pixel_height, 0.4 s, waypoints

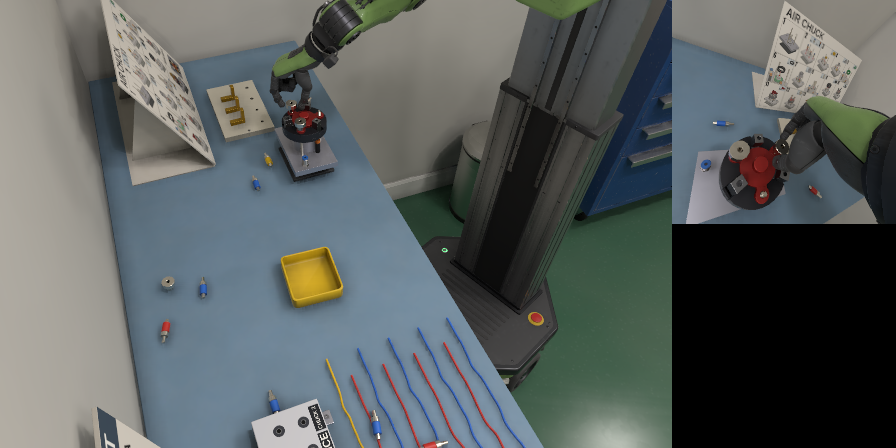R -94 777 1028, -1 100 -2, -98 0 21, 16, tips 14 26 125, 17 69 125, 6 45 69, -10 42 62. Base. Camera 927, 0 76 66, 100 -1 0

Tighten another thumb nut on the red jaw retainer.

R291102150500500500485t486512500i512489499m500500499r500500500 B500500500
